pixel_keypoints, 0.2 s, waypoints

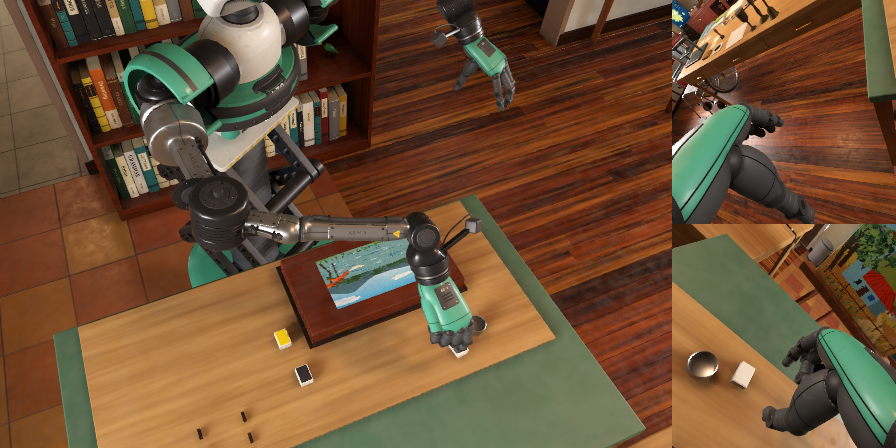R 202 197 1098, -1 61 79, 49 70 -52, 36, tips 15 12 124, 15 81 125, 6 43 74, -10 41 66, -22 39 60. L 335 -300 1408, 1 61 79, -82 -45 36, 96, tips 15 12 123, 21 -106 124, 4 -106 125, -13 -107 122, -28 -104 102. Base. Camera 1075, 0 -61 -79

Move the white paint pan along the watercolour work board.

R635615522613646521633684519t500500500i500500500m500500499r500500499l500500499 L652243500620293500664321500
